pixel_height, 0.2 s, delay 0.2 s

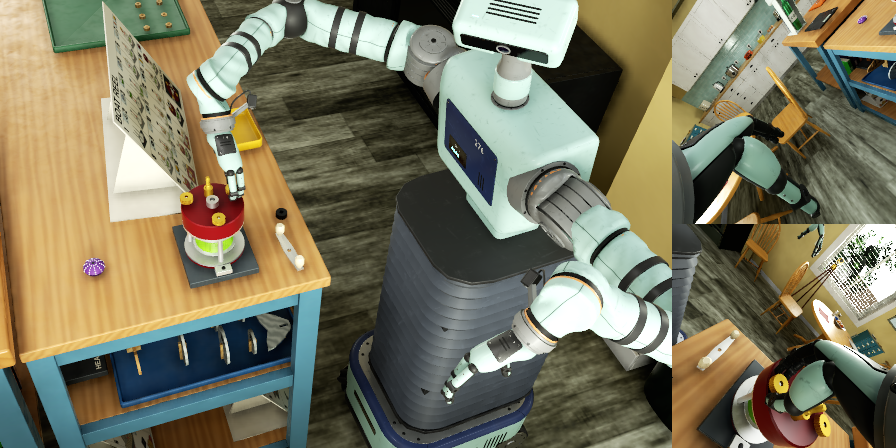R -122 1035 1058, 0 100 1, 32 1 -95, 25, tips 12 21 104, 20 58 105, 5 60 105. L 277 940 585, 0 100 0, 92 0 39, 81, tips 13 10 103, 18 -89 104, 3 -90 105. Base. Camera 1188, 6 73 68, 100 -8 0

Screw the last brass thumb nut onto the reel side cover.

R232186153499515500476t504531488i497484496m499484494 L477381248 B500500500
